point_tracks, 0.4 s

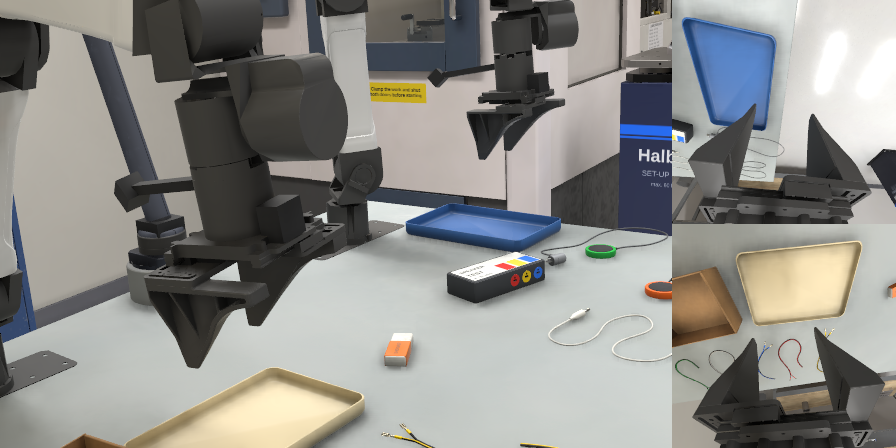R -91 88 719, 17 94 28, 54 -33 78, 75. L 248 -119 1390, 12 97 23, 67 -25 70, 69. Camera 392, -7 -96 -27
0: (189.8, 189.5, 0.685)
1: (182.6, 358.0, 0.682)
2: (257.9, 308.0, 0.756)
10: (488.2, 69.3, 1.362)
11: (509.4, 141.5, 1.421)
12: (478.0, 152.2, 1.359)

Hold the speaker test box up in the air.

0: (245.9, 183.7, 0.762)
1: (277.2, 332.0, 0.756)
2: (311.5, 281.2, 0.839)
10: (498.8, 92.5, 1.300)
11: (529.8, 167.7, 1.342)
12: (494.7, 178.8, 1.289)
